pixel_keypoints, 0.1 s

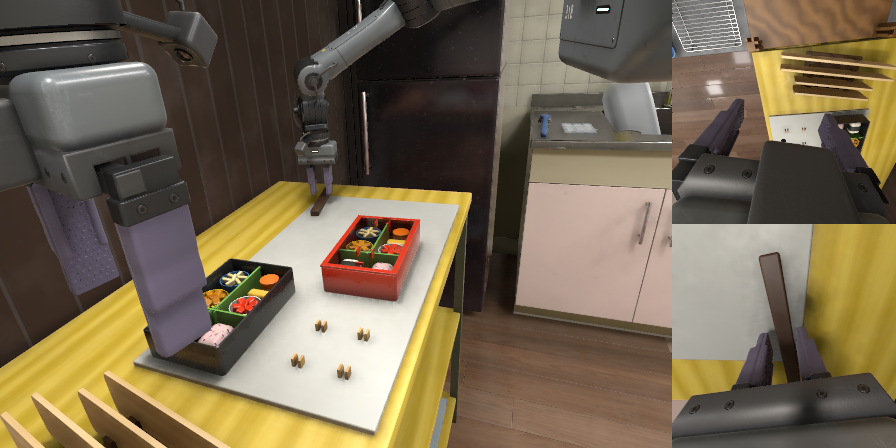R -39 -93 1125, 8 91 41, -98 0 20, 31. L -120 40 247, 8 91 41, -78 -20 59, 94. Base. Camera 1279, -8 -91 -41

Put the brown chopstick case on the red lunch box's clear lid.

R481391509495456509476456509 L223277501
